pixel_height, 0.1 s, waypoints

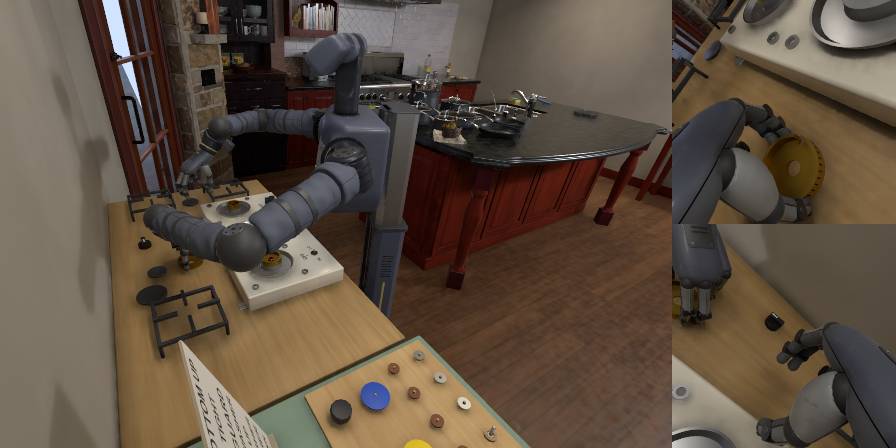R -428 504 1041, 0 100 0, -78 0 -63, 60, tips 15 9 125, 23 84 126, 7 84 125, -10 40 66, -21 39 59. L -403 628 844, 0 100 0, 9 0 -100, 64, tips 15 -6 124, 24 -85 125, 6 -85 126, -10 -40 66, -21 -39 59. Base. Camera 645, 3 50 87, 100 -5 0

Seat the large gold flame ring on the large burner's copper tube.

R198191140500501500501t500500500i500500500m500500500r500500500l499501499 L189257017500501500484t501481499i499510500m500509498r500500497l501500497 B500500500
